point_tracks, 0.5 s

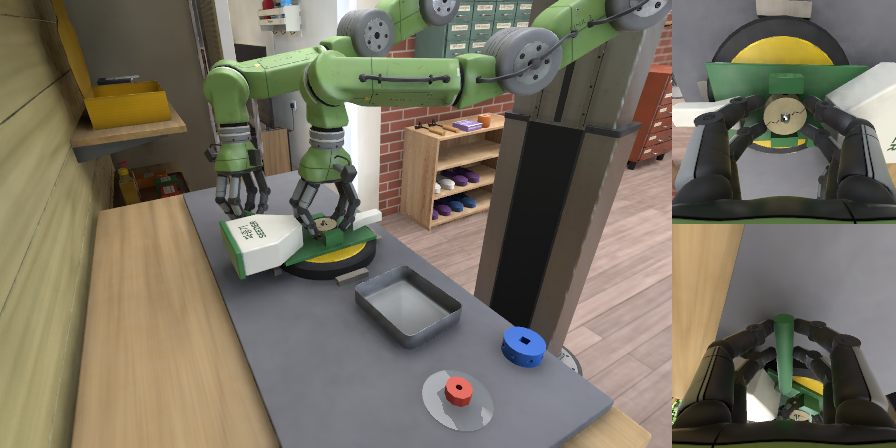R -187 -19 772, 6 95 29, 50 -29 82, 16, tips 18 -16 146, 18 16 146, -18 17 146, -18 -16 146. L -22 -1 705, -4 90 44, -89 17 -43, 42, tips 18 29 146, 18 -29 146, -18 -29 146, -18 28 146. Base. Camera 411, -3 -88 -48
0: (237.2, 155.6, 0.736)
1: (239.1, 216.0, 0.757)
2: (251.3, 211.4, 0.787)
3: (0.018, -0.016, 0.146)
4: (0.018, 0.016, 0.146)
5: (-0.018, 0.017, 0.146)
6: (-0.018, -0.016, 0.146)
10: (325.2, 161.0, 0.652)
11: (308.6, 225.2, 0.692)
12: (337.9, 219.6, 0.718)
13: (0.018, 0.029, 0.146)
14: (0.018, -0.029, 0.146)
15: (-0.018, -0.029, 0.146)
16: (-0.018, 0.028, 0.146)
base: (0.000, 0.000, 0.000)

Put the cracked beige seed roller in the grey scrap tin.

0: (237.1, 154.8, 0.736)
1: (241.4, 214.4, 0.762)
2: (248.7, 211.6, 0.780)
3: (0.018, -0.007, 0.143)
4: (0.018, 0.002, 0.140)
5: (-0.018, 0.005, 0.142)
6: (-0.018, -0.003, 0.141)
10: (325.5, 162.4, 0.653)
11: (310.3, 225.8, 0.695)
12: (335.9, 221.0, 0.718)
13: (0.018, 0.024, 0.146)
14: (0.018, -0.024, 0.146)
15: (-0.018, -0.025, 0.146)
16: (-0.018, 0.024, 0.146)
